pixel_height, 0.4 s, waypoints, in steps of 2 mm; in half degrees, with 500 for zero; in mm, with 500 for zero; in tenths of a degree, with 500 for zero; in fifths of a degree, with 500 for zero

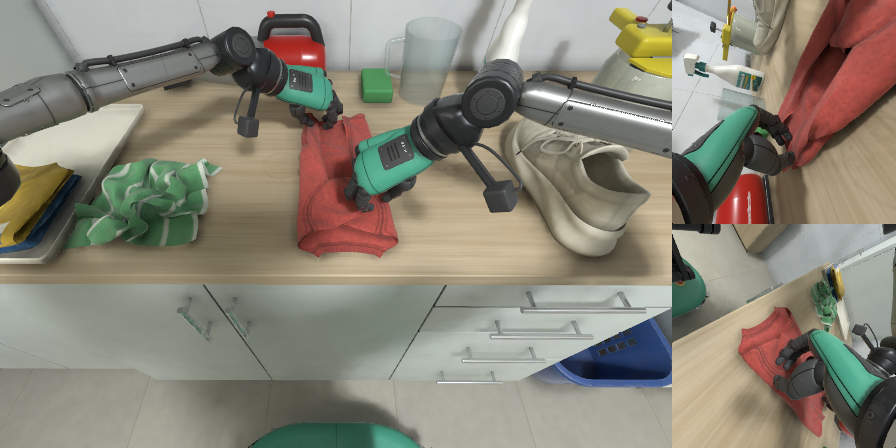R 65 376 334, 3 93 36, -97 11 -21, 15, tips 15 32 124, 23 62 125, 6 62 125, -10 41 65, -22 39 59. L -36 386 547, 6 88 48, -100 7 -2, 16, tips 15 -31 124, 24 -62 125, 6 -62 125, -10 -41 65, -21 -39 60. Base. Head 0 46. Camera 1292, 0 80 60, 100 0 0

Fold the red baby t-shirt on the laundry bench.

R381193464503499488508t500496501i500504500m500504500r500500500l501500501 L320116458500499490505t500503500i500498500m500498500r500501501l500500500 B500500500
